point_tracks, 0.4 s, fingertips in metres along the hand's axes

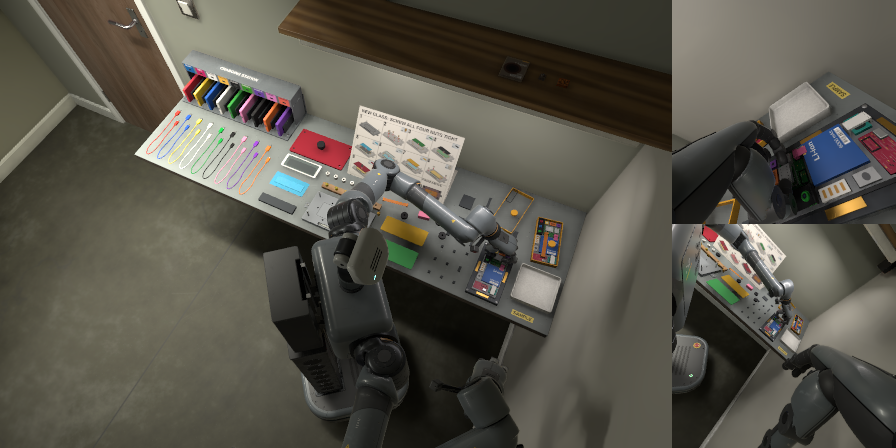R 325 380 1046, 9 67 74, 51 -66 54, 96, tips 17 -13 122, 29 106 123, 6 107 125, -18 107 121. L 557 115 1561, 7 47 88, -95 -24 21, 9, tips 17 -28 108, 25 -62 109, 6 -44 66, -13 -41 59. Base. Camera 2304, -8 -47 -88
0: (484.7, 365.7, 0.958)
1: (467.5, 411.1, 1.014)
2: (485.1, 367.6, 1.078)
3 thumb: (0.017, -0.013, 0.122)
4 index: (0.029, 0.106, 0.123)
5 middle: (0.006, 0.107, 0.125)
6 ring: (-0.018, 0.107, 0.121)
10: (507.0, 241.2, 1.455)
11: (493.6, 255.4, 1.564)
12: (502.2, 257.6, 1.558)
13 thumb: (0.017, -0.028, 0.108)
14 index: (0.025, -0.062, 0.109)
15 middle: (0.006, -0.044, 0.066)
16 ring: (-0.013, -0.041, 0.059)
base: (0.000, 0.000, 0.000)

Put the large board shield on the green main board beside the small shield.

0: (484.7, 365.6, 0.958)
1: (467.5, 411.1, 1.014)
2: (485.0, 367.5, 1.078)
4 index: (0.029, 0.106, 0.124)
10: (506.5, 242.2, 1.460)
11: (494.4, 256.6, 1.568)
12: (500.4, 258.1, 1.564)
13 thumb: (0.018, -0.030, 0.106)
14 index: (0.025, -0.058, 0.107)
